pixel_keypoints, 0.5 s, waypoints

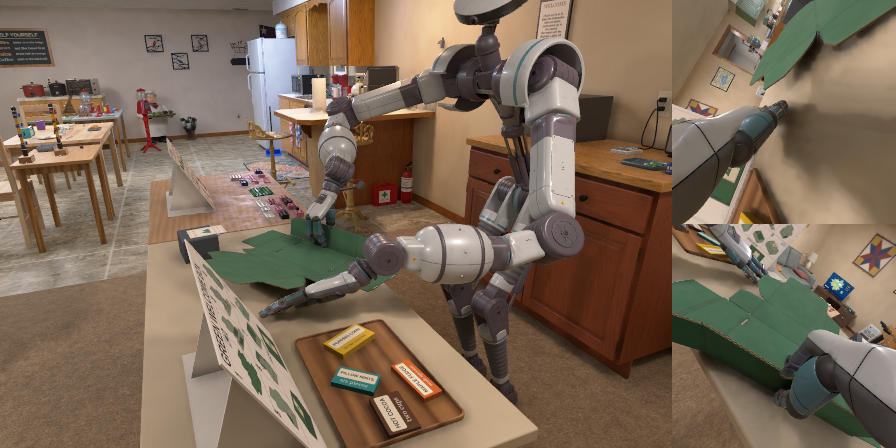R -48 59 1473, 1 94 33, -68 25 -69, 0, tips 23 42 153, 33 59 153, 6 60 152. L -49 263 1035, -22 97 -7, 96 21 -17, 35, tips 73 -128 92, 37 -178 120, 7 -190 126. Base. Camera 586, -2 -94 -35

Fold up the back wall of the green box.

R484478502487528503483530503t502528490i496487493m500494497 L476572516473648525454639526t499500500i500501501 B500500500
